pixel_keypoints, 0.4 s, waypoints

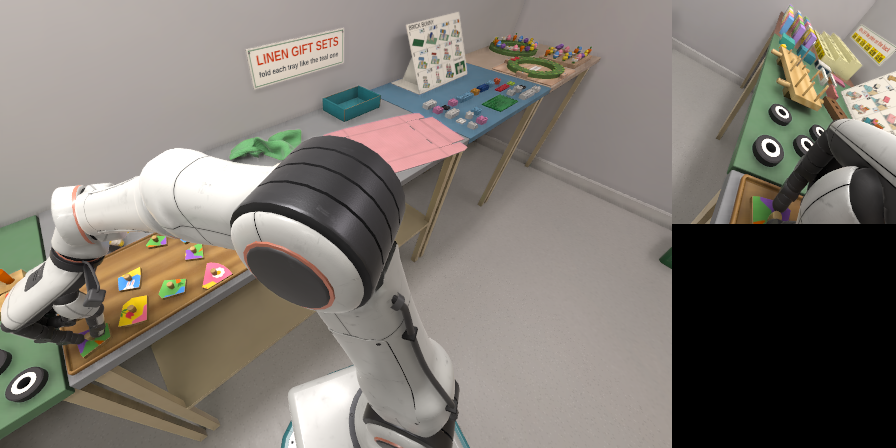R -489 213 543, -6 69 72, -90 27 -34, 0, tips 21 50 176, 23 81 179, 9 62 105, -14 57 94, -30 55 84. Base. Camera 583, 0 -68 -73

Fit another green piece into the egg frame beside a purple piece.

R199608472249654475239658478t501510497i502491497m500500493r500500494l501501495 B500500500
